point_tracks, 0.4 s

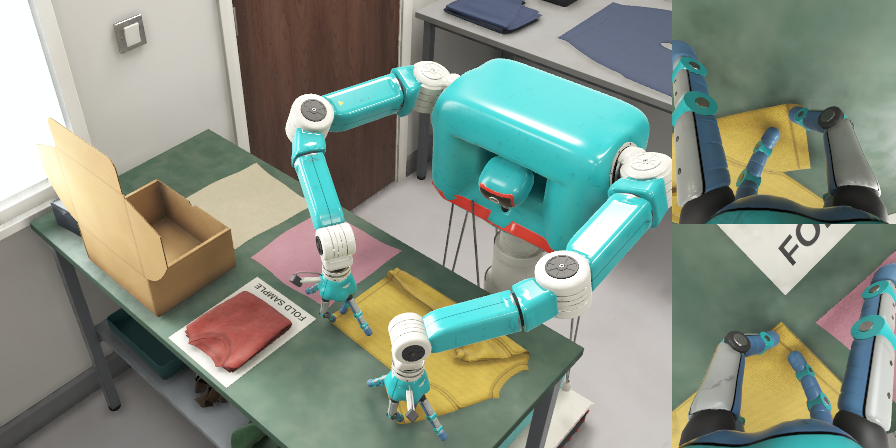R 4 199 1687, 2 76 65, 69 -48 54, 17, tips 0 -15 123, 92 0 112, 0 15 123, -92 0 112. L 137 366 1483, 3 77 64, -70 48 -54, 17, tips 0 16 123, 91 0 113, 0 -15 123, -92 0 112. Base. Camera 1257, -3 -76 -64
0: (335.7, 273.6, 1.609)
1: (331.1, 317.0, 1.677)
2: (342.6, 308.0, 1.697)
3: (0.000, -0.015, 0.123)
4: (0.092, 0.000, 0.112)
5: (0.000, 0.015, 0.123)
6: (-0.092, 0.000, 0.112)
10: (406.8, 371.0, 1.406)
11: (398.6, 416.2, 1.473)
12: (411.0, 404.6, 1.493)
13: (0.000, 0.016, 0.123)
14: (0.091, 0.000, 0.113)
15: (0.000, -0.015, 0.123)
16: (-0.092, 0.000, 0.112)
base: (0.000, 0.000, 0.000)

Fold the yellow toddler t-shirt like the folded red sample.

0: (335.8, 276.1, 1.614)
1: (330.9, 319.5, 1.682)
2: (343.0, 309.9, 1.703)
3: (0.000, -0.016, 0.124)
4: (0.096, 0.000, 0.108)
5: (0.000, 0.016, 0.123)
6: (-0.096, 0.000, 0.108)
10: (407.1, 373.6, 1.412)
11: (398.6, 419.0, 1.478)
12: (411.1, 407.0, 1.499)
13: (0.000, 0.015, 0.123)
14: (0.095, 0.000, 0.109)
16: (-0.096, 0.000, 0.109)
